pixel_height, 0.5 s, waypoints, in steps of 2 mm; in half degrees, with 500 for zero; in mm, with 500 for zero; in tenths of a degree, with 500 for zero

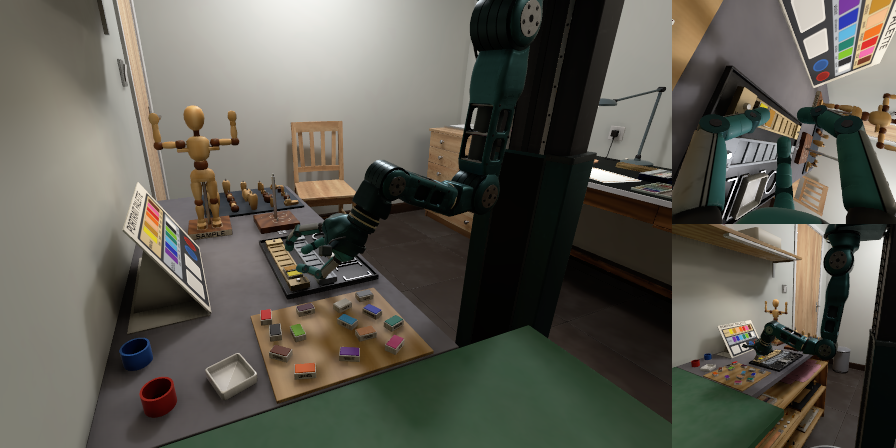R -78 343 690, -79 51 33, -17 -71 68, 38, tips 0 -28 152, 23 13 153, -24 14 152. Base. Camera 1215, 0 37 93, 100 1 0

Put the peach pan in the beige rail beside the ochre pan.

R307259437543432513501t500501500i500500499m500500500 B500500500
